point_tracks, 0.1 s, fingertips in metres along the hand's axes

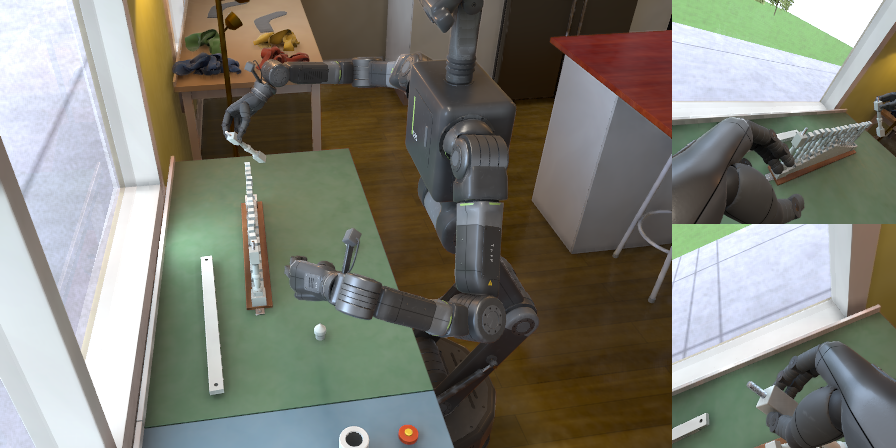R -296 -258 1768, -9 97 -22, -89 2 45, 17, tips 16 32 124, 24 64 125, 6 64 125, -10 43 56, -22 42 51. L -47 85 1261, 9 -11 99, 99 6 -8, 30, tips 15 -25 124, 23 -69 125, 6 -69 125, -10 -40 66, -21 -39 59. Base. Camera 1893, 0 -80 -59
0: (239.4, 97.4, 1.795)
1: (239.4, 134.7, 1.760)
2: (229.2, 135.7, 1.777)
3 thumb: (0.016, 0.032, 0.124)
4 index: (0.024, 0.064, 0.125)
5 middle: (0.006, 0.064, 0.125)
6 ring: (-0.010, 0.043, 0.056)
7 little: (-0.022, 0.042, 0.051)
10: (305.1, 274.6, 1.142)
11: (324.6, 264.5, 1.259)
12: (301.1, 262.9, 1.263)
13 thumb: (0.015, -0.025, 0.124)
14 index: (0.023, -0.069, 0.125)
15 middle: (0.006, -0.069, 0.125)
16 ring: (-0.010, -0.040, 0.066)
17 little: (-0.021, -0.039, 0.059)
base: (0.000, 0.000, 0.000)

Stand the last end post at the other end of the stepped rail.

0: (241.6, 99.3, 1.829)
1: (239.9, 133.4, 1.782)
2: (233.5, 134.2, 1.789)
3 thumb: (0.021, 0.068, 0.107)
4 index: (0.021, 0.043, 0.117)
5 middle: (0.005, 0.045, 0.116)
6 ring: (-0.010, 0.044, 0.055)
7 little: (-0.021, 0.041, 0.051)
10: (305.0, 274.6, 1.142)
11: (324.4, 264.4, 1.259)
12: (301.1, 262.9, 1.263)
13 thumb: (0.016, -0.025, 0.124)
15 middle: (0.005, -0.069, 0.126)
17 little: (-0.021, -0.039, 0.060)
